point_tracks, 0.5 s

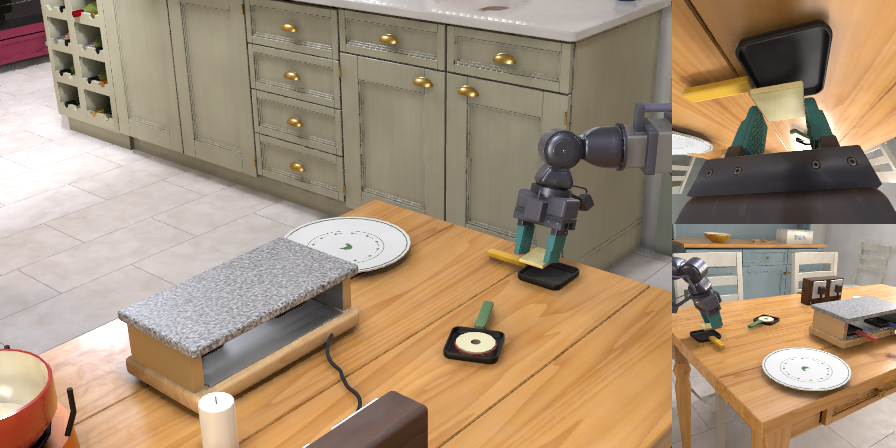R 352 48 1711, -18 97 17, 73 25 -63, 48. Base. Camera 1568, -4 -91 -41
0: (551.2, 183.7, 1.691)
1: (519.6, 245.5, 1.733)
2: (553.4, 255.8, 1.689)
base: (0.000, 0.000, 0.000)

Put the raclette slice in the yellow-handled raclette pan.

0: (560.7, 183.0, 1.692)
1: (529.3, 244.9, 1.734)
2: (562.9, 255.0, 1.691)
